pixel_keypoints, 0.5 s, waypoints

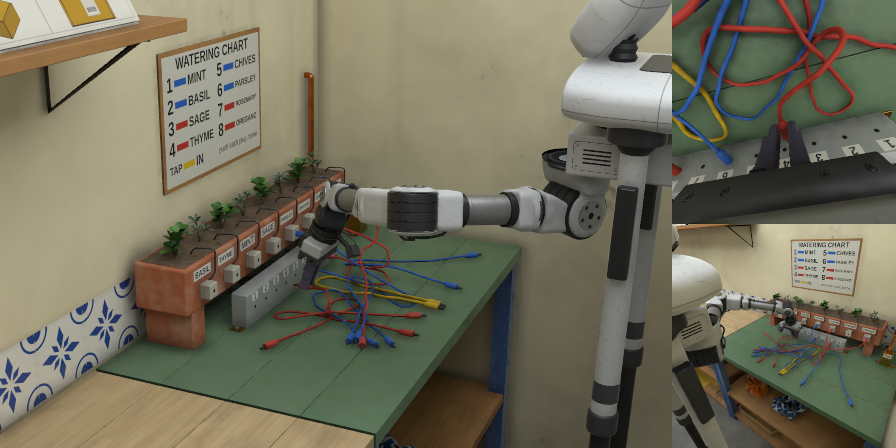R -66 132 2300, -31 85 42, -41 28 -87, 12. Base. Camera 928, 1 -95 -33

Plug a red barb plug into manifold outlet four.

R483521502469586499465591504 B500500500
